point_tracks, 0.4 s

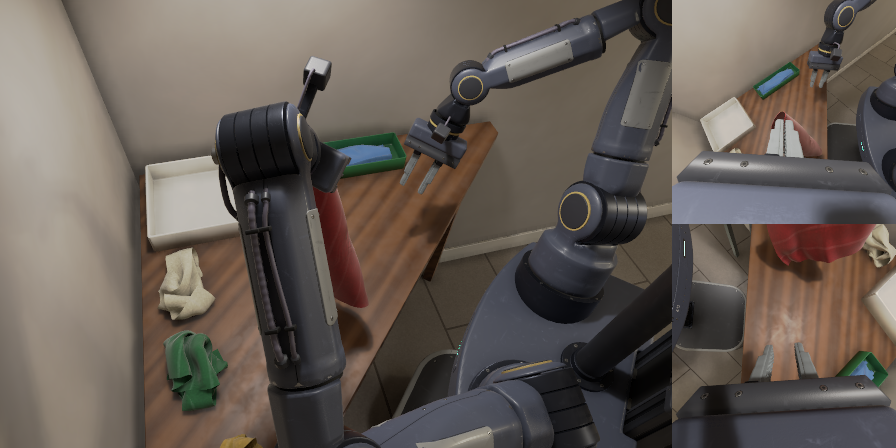R 160 -84 978, -36 77 53, -90 -44 3, 30. L -29 -90 645, 16 -9 98, 88 47 -9, 2. Base. Camera 889, 4 -62 -78
0: (440.8, 131.3, 0.914)
1: (423.6, 187.4, 0.977)
2: (401.8, 176.7, 0.978)
10: (292.1, 151.4, 0.527)
11: (320.8, 159.9, 0.644)
12: (306.8, 152.6, 0.646)
base: (0.000, 0.000, 0.000)

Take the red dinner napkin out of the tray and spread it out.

0: (440.7, 131.3, 0.914)
1: (423.6, 187.4, 0.977)
2: (401.9, 176.7, 0.978)
10: (292.0, 151.3, 0.527)
11: (321.4, 160.1, 0.643)
12: (306.3, 152.3, 0.646)
